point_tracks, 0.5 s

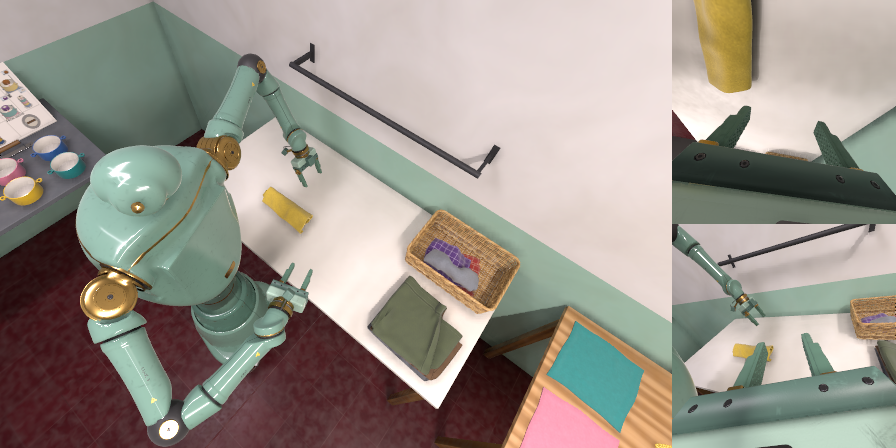R -108 143 1009, 32 -67 67, 94 32 -13, 48. L -104 -202 1430, 28 69 67, 60 -67 44, 89. Base. Camera 1288, 6 -51 -86
0: (283.0, 302.3, 0.929)
1: (289.5, 265.9, 1.013)
2: (310.2, 273.4, 1.004)
10: (301.5, 153.4, 1.350)
11: (318.9, 168.9, 1.454)
12: (303.1, 184.1, 1.406)
base: (0.000, 0.000, 0.000)

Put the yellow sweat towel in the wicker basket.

10: (289.1, 158.1, 1.351)
11: (308.6, 173.3, 1.453)
12: (290.6, 189.2, 1.403)
